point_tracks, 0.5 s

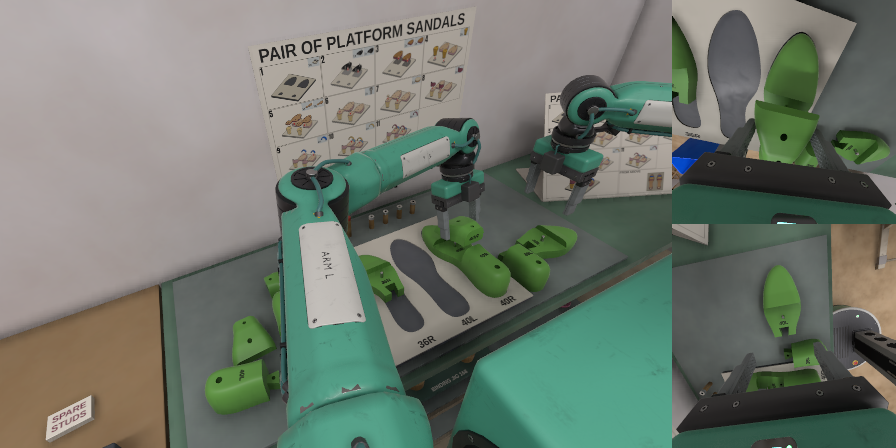R 460 -57 723, 8 78 63, 42 54 -73, 85. L 284 6 767, 20 88 43, 86 -37 35, 80. Base. Camera 614, -8 -78 -62
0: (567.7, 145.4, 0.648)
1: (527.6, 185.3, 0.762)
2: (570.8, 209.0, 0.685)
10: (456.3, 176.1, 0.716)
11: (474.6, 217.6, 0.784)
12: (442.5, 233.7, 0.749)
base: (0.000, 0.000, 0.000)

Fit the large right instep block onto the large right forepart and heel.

10: (456.3, 185.1, 0.728)
11: (472.9, 226.3, 0.794)
12: (443.8, 240.4, 0.764)
